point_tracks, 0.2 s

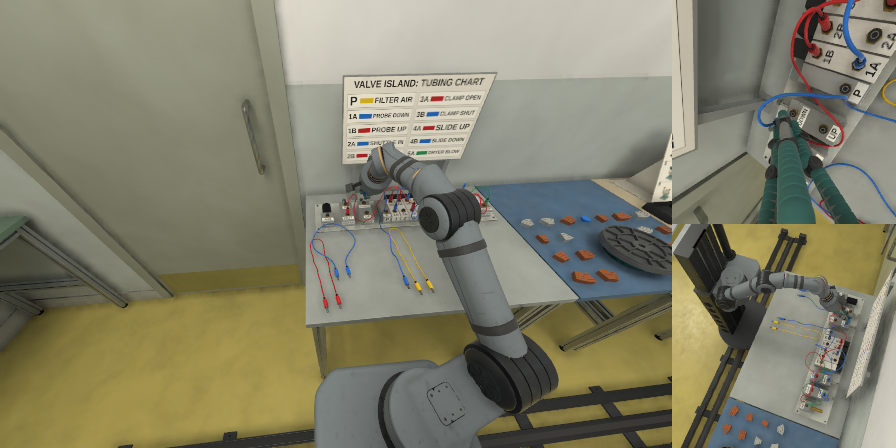R 118 -121 889, -5 17 98, 90 43 -3, 14. Base. Head -5 44. Camera 635, 0 -72 -69
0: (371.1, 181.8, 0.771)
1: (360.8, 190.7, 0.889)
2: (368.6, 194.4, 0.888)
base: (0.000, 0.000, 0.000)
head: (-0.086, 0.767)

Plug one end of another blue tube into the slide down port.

0: (371.0, 182.6, 0.773)
1: (362.3, 192.0, 0.891)
2: (366.9, 194.2, 0.891)
